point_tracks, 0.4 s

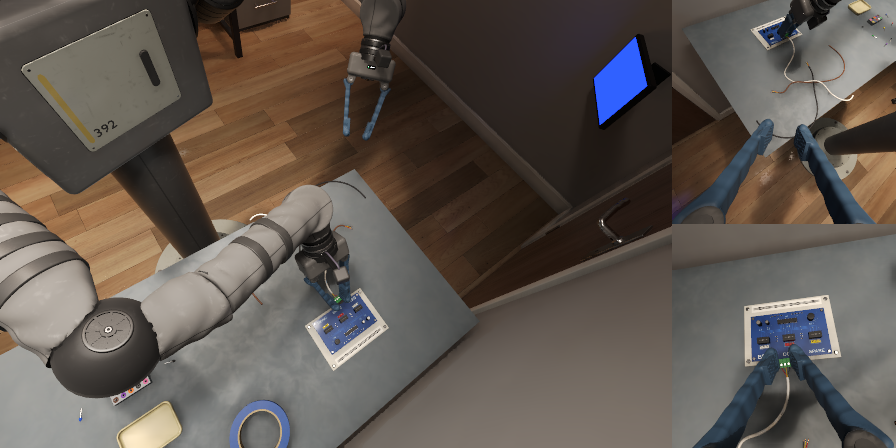R 6 168 726, 24 77 59, -78 51 -36, 14. L 50 -220 775, -19 90 40, -98 -19 -5, 30. Camera 769, 13 -43 -89
0: (324.0, 260.4, 0.655)
1: (343.7, 293.9, 0.732)
2: (331.8, 302.9, 0.719)
10: (367.7, 76.3, 0.727)
11: (345.6, 128.5, 0.773)
12: (366.2, 132.7, 0.776)

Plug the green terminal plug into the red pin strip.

0: (323.6, 261.7, 0.657)
1: (339.7, 297.9, 0.730)
2: (332.3, 302.9, 0.723)
10: (367.7, 76.2, 0.727)
11: (345.6, 128.4, 0.773)
12: (366.2, 132.7, 0.776)
